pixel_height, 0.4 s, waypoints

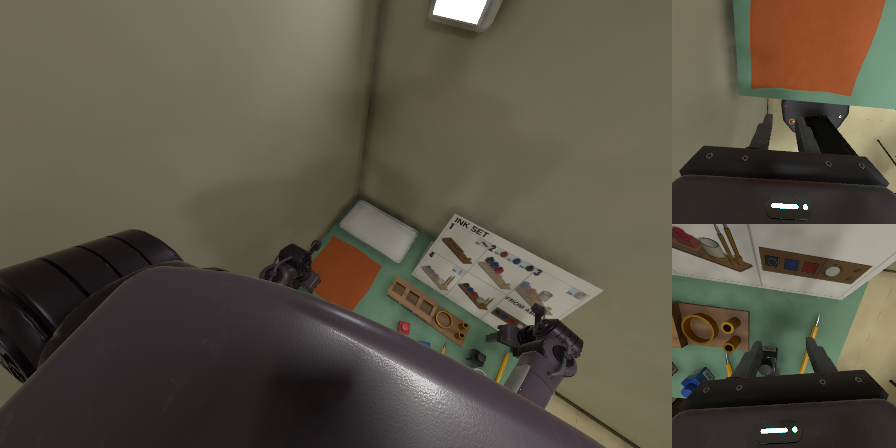R 519 798 46, 0 100 0, 91 0 -41, 62. L -103 740 219, 0 100 0, 81 0 -59, 32. Base. Camera 881, 0 85 52, 100 0 0

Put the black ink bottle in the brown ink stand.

R486356084500524500500 L304283141 B500500500
